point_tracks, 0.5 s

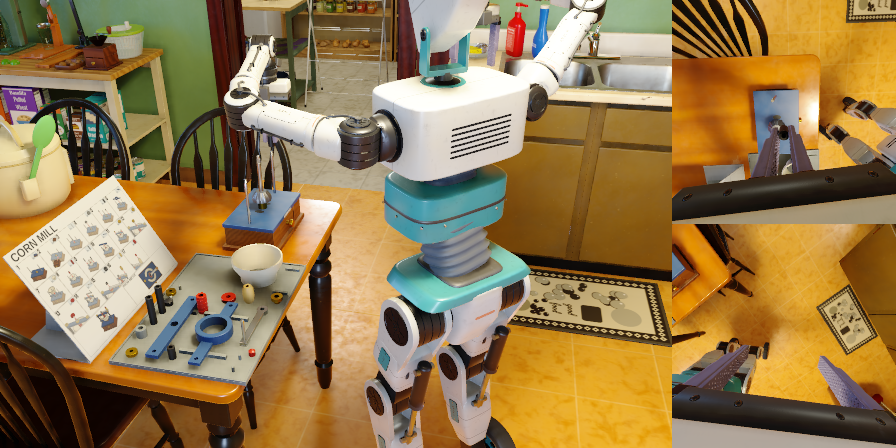R 397 -459 1853, 3 87 49, 86 -27 43, 128. L -188 -248 1836, 3 88 48, 99 5 -16, 17. Base. Camera 1732, -3 -87 -49
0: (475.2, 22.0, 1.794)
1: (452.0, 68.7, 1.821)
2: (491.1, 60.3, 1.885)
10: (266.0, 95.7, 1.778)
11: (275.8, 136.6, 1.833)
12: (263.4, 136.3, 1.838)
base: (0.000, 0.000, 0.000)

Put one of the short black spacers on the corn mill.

0: (475.2, 22.1, 1.795)
1: (452.0, 68.8, 1.821)
2: (491.1, 60.5, 1.885)
10: (265.2, 89.0, 1.822)
11: (271.8, 129.0, 1.878)
12: (265.4, 128.5, 1.883)
